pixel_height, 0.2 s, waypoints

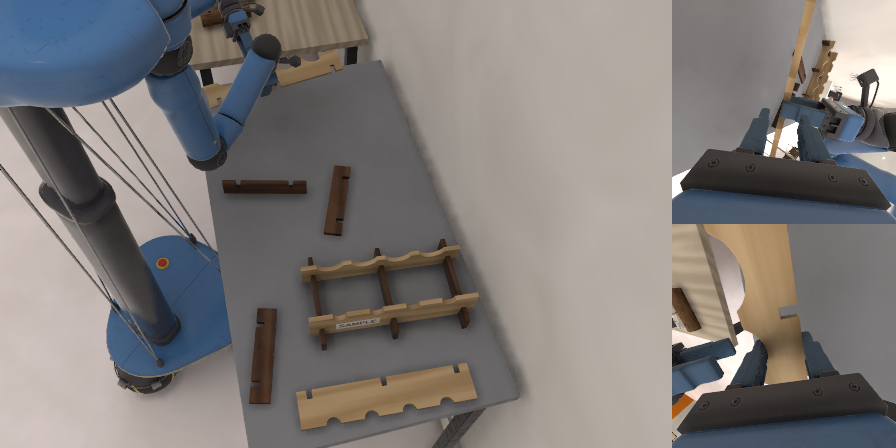R -196 1231 1290, -16 91 38, 37 41 -83, 49. L -228 1196 1367, 41 50 -76, 24 -86 -44, 41. Base. Camera 1383, 2 84 54, 100 -2 0

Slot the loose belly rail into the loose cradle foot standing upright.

R251085152508493504488 L251056187 B500500500
